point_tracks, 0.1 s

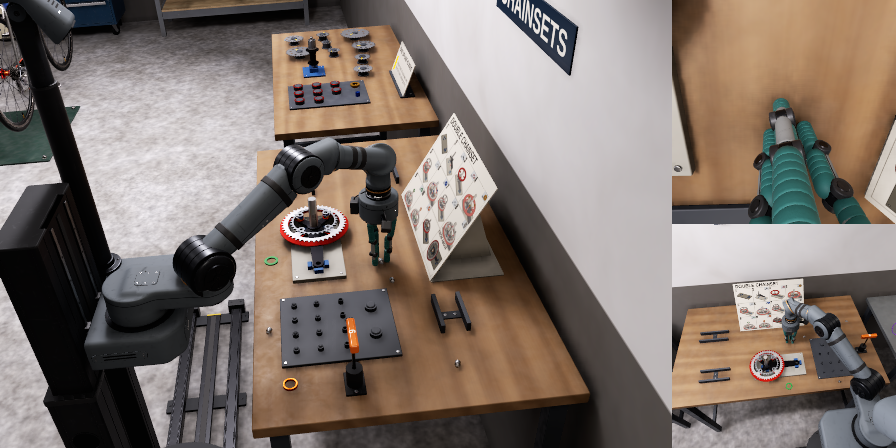R 116 88 1727, 5 82 57, 62 -48 63, 24. Base. Camera 1070, -5 -82 -57
0: (377.8, 219.0, 1.658)
1: (373.6, 260.2, 1.713)
2: (383.1, 251.8, 1.740)
base: (0.000, 0.000, 0.000)

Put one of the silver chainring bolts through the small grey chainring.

0: (377.8, 218.3, 1.657)
1: (374.8, 258.5, 1.715)
2: (381.9, 252.2, 1.736)
